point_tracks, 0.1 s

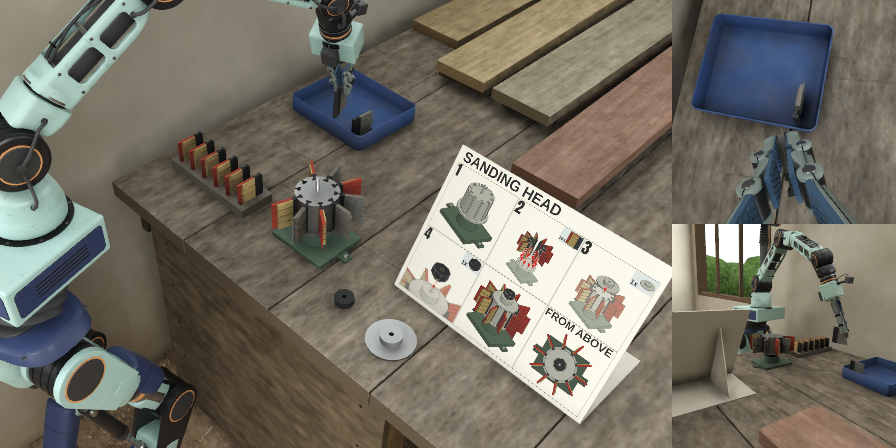R 15 -301 1686, 8 44 90, 93 28 -22, 8. Base. Camera 1105, 3 -74 -68
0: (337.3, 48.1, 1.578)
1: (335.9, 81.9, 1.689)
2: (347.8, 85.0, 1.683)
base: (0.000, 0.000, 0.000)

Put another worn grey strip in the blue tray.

0: (342.1, 40.6, 1.629)
1: (347.7, 75.0, 1.737)
2: (355.1, 78.2, 1.729)
